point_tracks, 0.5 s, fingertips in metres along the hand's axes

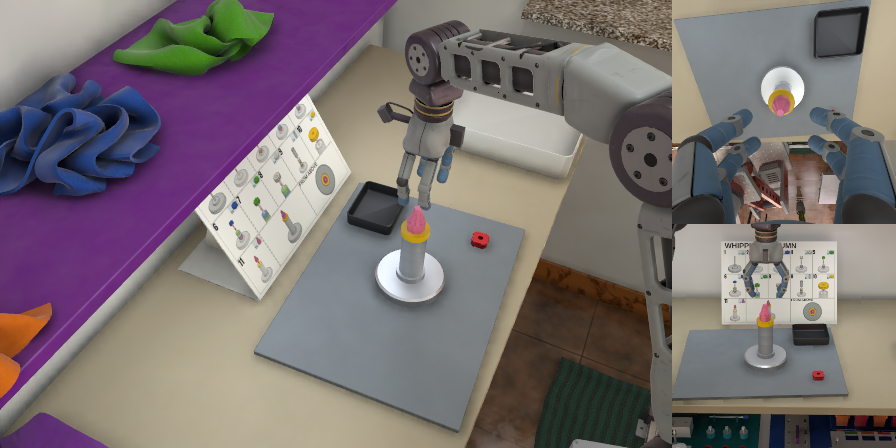R 149 -65 1089, 1 71 70, 46 -62 63, 63, tips 18 -43 146, 18 37 146, -18 37 146, -18 -37 146. Base. Camera 1821, -1 -71 -71
0: (430.0, 126.9, 1.005)
1: (413.8, 199.6, 1.063)
2: (432.0, 170.8, 1.115)
3 thumb: (0.018, -0.043, 0.146)
4 index: (0.018, 0.037, 0.146)
5 middle: (-0.018, 0.037, 0.146)
6 ring: (-0.018, -0.037, 0.146)
base: (0.000, 0.000, 0.000)

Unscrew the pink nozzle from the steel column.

0: (427.3, 134.9, 1.015)
1: (395.7, 190.7, 1.101)
2: (445.7, 192.7, 1.097)
3 thumb: (0.018, -0.040, 0.146)
4 index: (0.018, 0.041, 0.146)
5 middle: (-0.018, 0.041, 0.146)
6 ring: (-0.018, -0.041, 0.146)
